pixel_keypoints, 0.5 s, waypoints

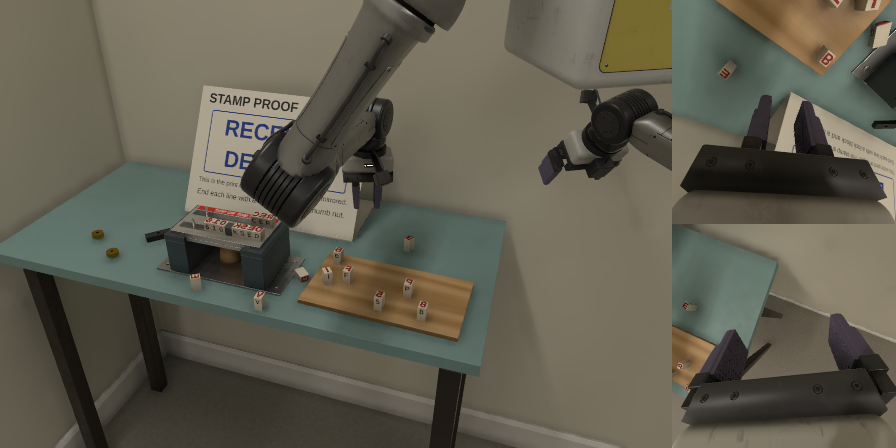R 441 -100 1058, -11 41 91, 98 -10 16, 94. L 61 -49 1126, 0 86 52, -100 1 -3, 29. Base. Camera 1422, 0 -86 -52

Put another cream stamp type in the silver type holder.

R767366500 L581428542571513526583498553 B500500500
